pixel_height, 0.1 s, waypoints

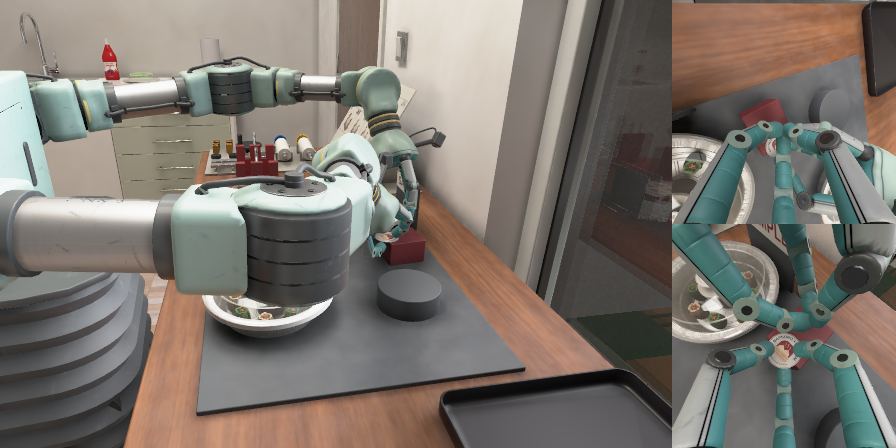R 94 362 763, 32 72 61, 60 35 -72, 26, tips 0 -21 147, 18 11 146, -18 11 147. L 133 325 786, 24 85 -47, 38 -53 -76, 0, tips 0 6 146, 7 -5 147, -7 -5 147. Base. Camera 425, 1 41 91, 100 -2 0

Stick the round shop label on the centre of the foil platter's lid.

R383234064500500500492t500505500i497498501m505497500 L405215092501500500500t500496498i495503497m505503498 B500500500
